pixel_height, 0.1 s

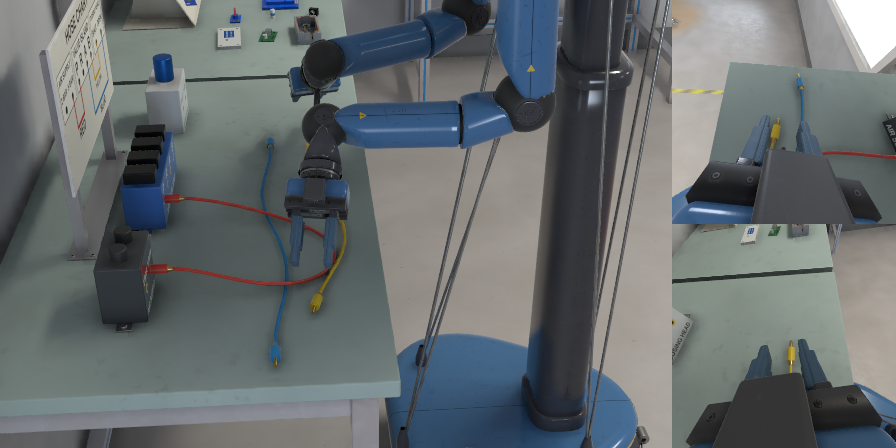R -81 838 1912, -19 61 77, 97 -1 24, 40. L -58 837 1285, -10 62 -78, -99 0 13, 40. Base. Camera 914, -1 52 86, 100 2 0

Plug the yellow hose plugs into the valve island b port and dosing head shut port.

R306094068500504500500 L312262070500501500500 B500500500
